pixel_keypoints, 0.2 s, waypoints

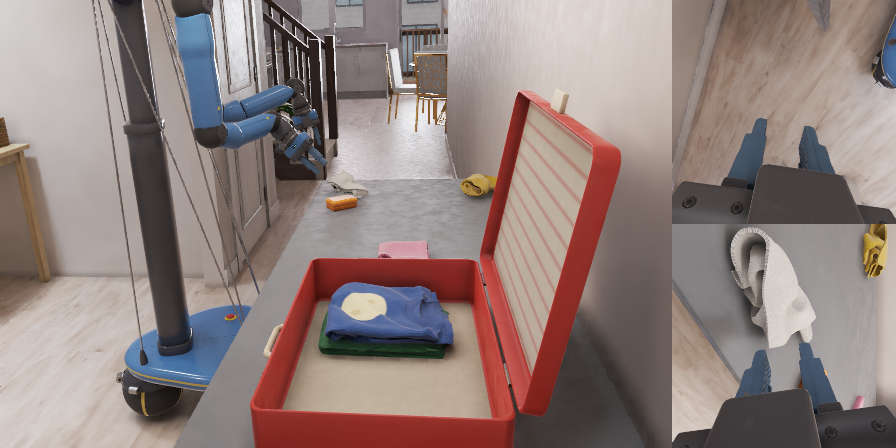R -55 -198 2074, 73 68 1, 62 -65 -44, 32. L -88 -313 2352, 29 89 36, -94 34 -8, 36. Base. Camera 574, -4 -95 -32

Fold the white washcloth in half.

R456381503479424503487407504 L467335500 B500500500
